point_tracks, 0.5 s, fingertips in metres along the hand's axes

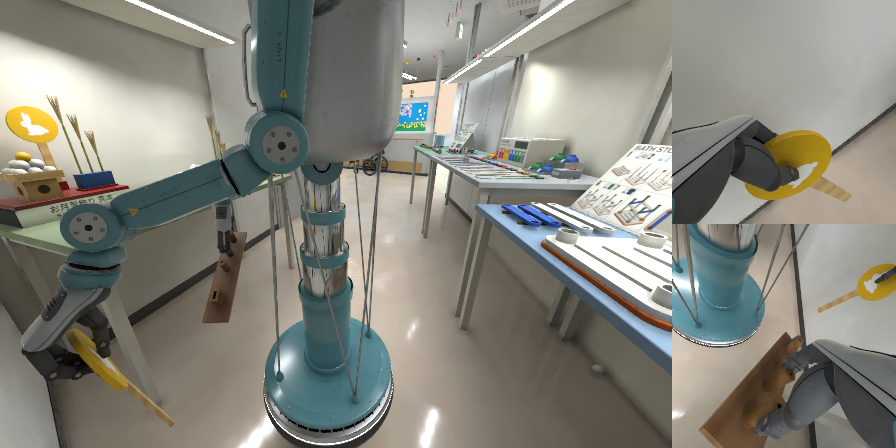R -388 56 882, -15 69 71, 11 72 -68, 78, tips 15 3 125, 22 97 127, 5 96 126. L -389 215 392, 10 85 51, 56 -47 68, 3, tips 16 -37 125, 22 -55 126, 4 -56 125. Base. Camera 1036, -1 -93 -37
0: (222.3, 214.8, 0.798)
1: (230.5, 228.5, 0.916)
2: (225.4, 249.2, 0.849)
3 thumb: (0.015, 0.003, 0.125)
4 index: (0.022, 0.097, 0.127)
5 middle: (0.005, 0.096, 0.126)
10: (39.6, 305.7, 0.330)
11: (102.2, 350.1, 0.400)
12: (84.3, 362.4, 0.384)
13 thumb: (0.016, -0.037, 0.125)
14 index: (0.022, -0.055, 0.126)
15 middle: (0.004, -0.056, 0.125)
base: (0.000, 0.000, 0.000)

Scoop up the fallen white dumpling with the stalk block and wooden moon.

0: (211.4, 191.5, 0.777)
1: (224.0, 210.1, 0.891)
2: (216.1, 226.6, 0.833)
3 thumb: (0.016, 0.020, 0.125)
4 index: (0.020, 0.093, 0.128)
5 middle: (0.006, 0.086, 0.125)
10: (39.3, 305.2, 0.330)
11: (100.8, 350.6, 0.399)
12: (85.4, 361.1, 0.385)
13 thumb: (0.019, -0.059, 0.116)
14 index: (0.020, -0.041, 0.120)
15 middle: (0.005, -0.048, 0.121)
